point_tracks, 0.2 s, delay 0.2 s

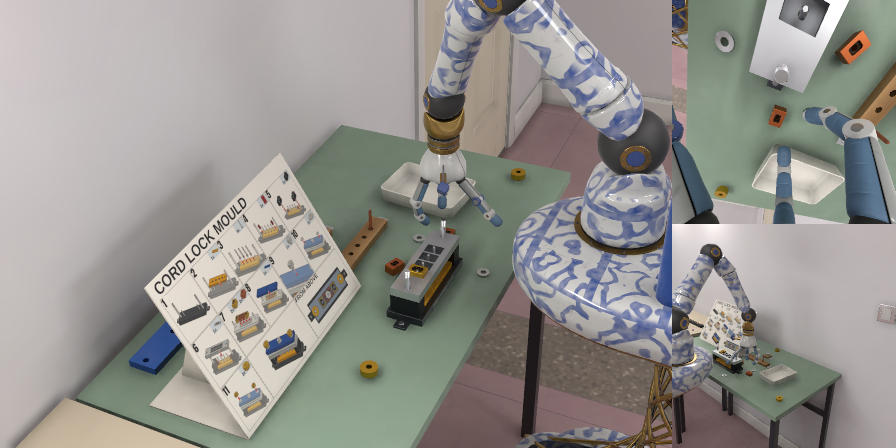R 206 -22 1986, 5 81 58, -82 -30 49, 110, tips 0 -118 121, 31 18 147, -31 18 147. Base. Camera 1209, -5 -82 -57
0: (442.2, 159.3, 1.916)
1: (471.1, 221.9, 1.954)
2: (412.5, 202.2, 2.017)
3: (0.000, -0.118, 0.121)
4: (0.031, 0.018, 0.147)
5: (-0.031, 0.018, 0.147)
base: (0.000, 0.000, 0.000)

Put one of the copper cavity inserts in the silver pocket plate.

0: (454.0, 165.4, 1.936)
1: (484.1, 225.2, 1.979)
2: (422.2, 209.8, 2.031)
3: (0.000, -0.119, 0.121)
5: (-0.032, 0.018, 0.147)
